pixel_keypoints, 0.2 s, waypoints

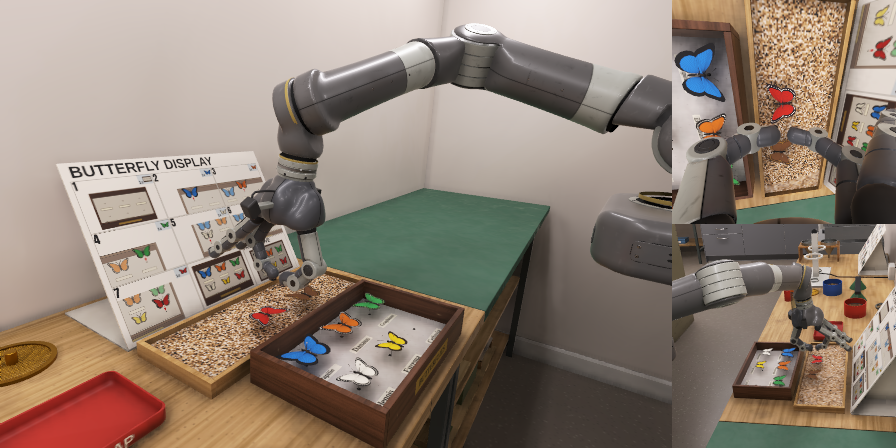R -94 92 654, -19 93 30, -80 -33 50, 7, tips 0 -17 157, 30 123 159, 0 14 160, -30 124 157. Base. Camera 1156, 5 -96 -26

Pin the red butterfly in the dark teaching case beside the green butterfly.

R447486505444592509434585503t500500500i500502498m500500499r500500500 B500500500
